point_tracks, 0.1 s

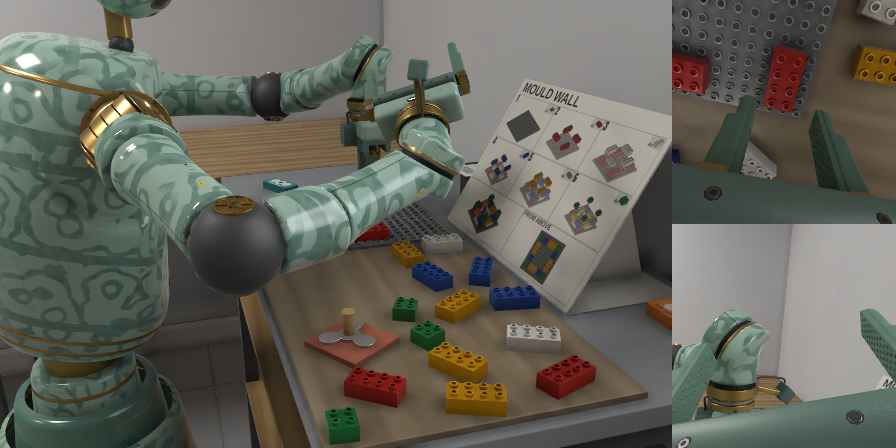R 107 -223 977, -2 -72 69, 93 -26 -25, 110. L 57 -65 1191, 3 94 34, 22 33 -92, 41. Base. Camera 459, -3 -94 -34
0: (419.3, 117.9, 0.895)
1: (367.4, 79.9, 0.994)
2: (455.4, 51.0, 0.961)
10: (366.9, 116.8, 1.150)
11: (372.7, 190.6, 1.163)
12: (363.2, 180.8, 1.219)
base: (0.000, 0.000, 0.000)

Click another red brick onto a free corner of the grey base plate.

0: (421.2, 127.8, 0.894)
1: (390.8, 85.5, 1.003)
2: (481.4, 90.8, 0.970)
10: (366.9, 116.8, 1.150)
11: (372.7, 190.6, 1.163)
12: (363.2, 180.7, 1.219)
